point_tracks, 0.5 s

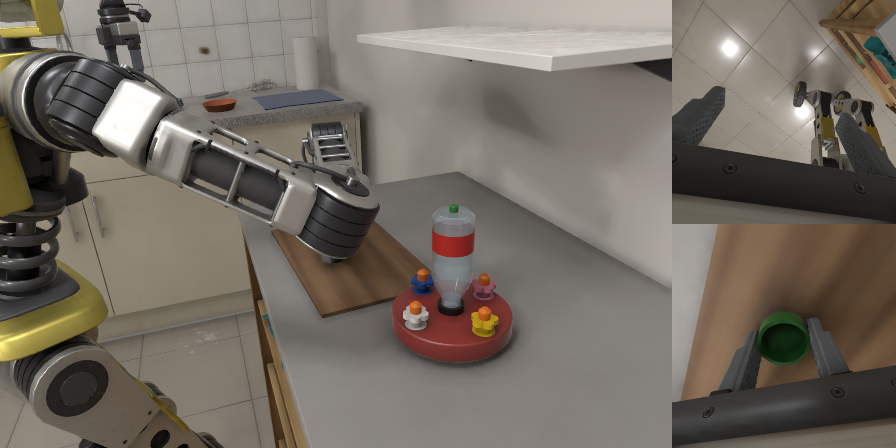R -1 48 943, 7 91 40, 53 -37 76, 45. L -500 -355 1215, 7 92 40, 73 23 -65, 110. Base. Camera 450, -7 -91 -40
0: (330.1, 188.3, 0.895)
1: (325.1, 256.1, 0.919)
2: (343.6, 241.8, 0.968)
10: (115.4, 22.0, 1.167)
11: (140.1, 76.7, 1.172)
12: (115.3, 74.5, 1.257)
base: (0.000, 0.000, 0.000)

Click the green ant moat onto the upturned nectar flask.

0: (331.1, 178.7, 0.885)
1: (327.4, 246.4, 0.912)
2: (343.3, 234.6, 0.954)
